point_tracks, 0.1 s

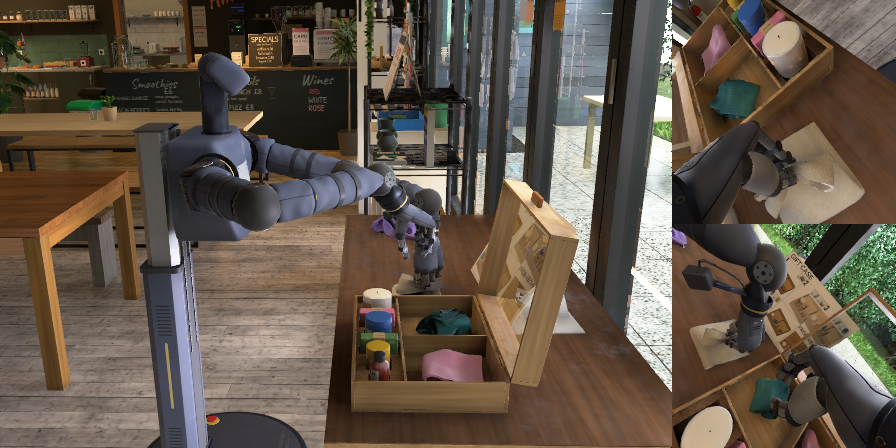R 185 68 1585, 2 95 30, 89 -15 43, 26, tips 15 26 124, 24 67 126, 6 67 125, -10 40 66, -22 39 60. L 225 159 1788, 4 75 66, 6 -66 75, 4, tips 14 -28 126, 24 -48 125, 2 -47 125, -10 -43 56, -22 -42 51. Base. Camera 743, -2 -95 -30
0: (413.6, 202.9, 1.549)
1: (404.7, 253.2, 1.575)
2: (421.0, 249.9, 1.595)
3: (0.015, 0.026, 0.124)
4: (0.024, 0.067, 0.126)
5: (0.006, 0.067, 0.125)
6: (-0.010, 0.040, 0.066)
7: (-0.022, 0.039, 0.060)
10: (421.2, 249.7, 1.709)
11: (419.0, 279.0, 1.797)
12: (419.3, 285.6, 1.779)
13: (0.014, -0.028, 0.126)
14: (0.024, -0.048, 0.125)
15: (0.002, -0.047, 0.125)
16: (-0.010, -0.043, 0.056)
17: (-0.022, -0.042, 0.051)
base: (0.000, 0.000, 0.000)

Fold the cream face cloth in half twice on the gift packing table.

0: (413.7, 202.9, 1.549)
1: (404.6, 253.2, 1.575)
2: (420.9, 249.9, 1.595)
7: (-0.021, 0.039, 0.060)
10: (421.0, 254.6, 1.702)
11: (419.1, 283.3, 1.791)
12: (419.4, 288.9, 1.776)
13: (0.017, -0.058, 0.116)
14: (0.020, -0.037, 0.120)
15: (0.005, -0.039, 0.120)
16: (-0.010, -0.044, 0.055)
17: (-0.021, -0.041, 0.051)
